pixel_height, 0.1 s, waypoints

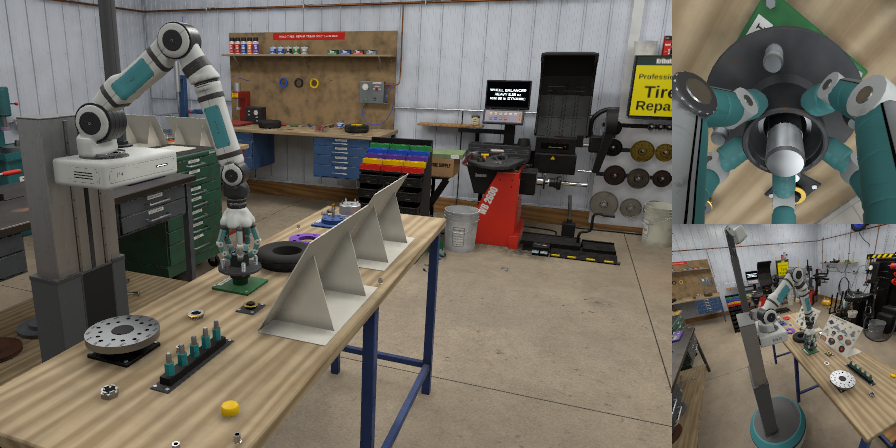R -296 562 1666, 1 100 0, 77 -1 -64, 51, tips 0 -31 145, 31 -10 145, 20 28 146, -20 28 145, -31 -10 145. Base. Camera 670, 0 27 96, 100 -1 0

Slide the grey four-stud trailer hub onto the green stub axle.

R238252111500501501486t500540470i449517451m467454450r532456452l551516453 B500500500
